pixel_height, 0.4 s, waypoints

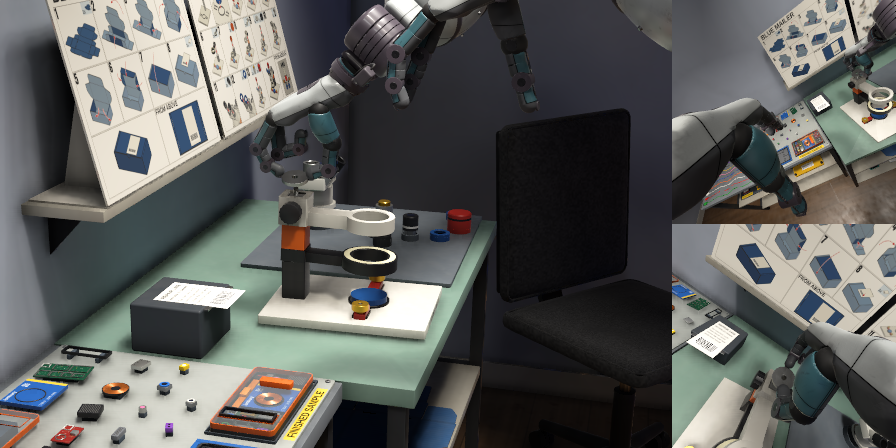R -58 451 1697, -5 100 1, -98 -5 22, 20, tips 24 30 134, 26 84 135, 9 56 80. L 151 236 1268, 0 100 0, 98 0 -22, 119, tips 22 14 152, 30 -130 154, 6 -130 154. Base. Camera 662, 0 30 96, 100 -1 0

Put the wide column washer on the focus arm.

R294184200500500500485t501509497i501490496m500500499 L464094426 B500500500
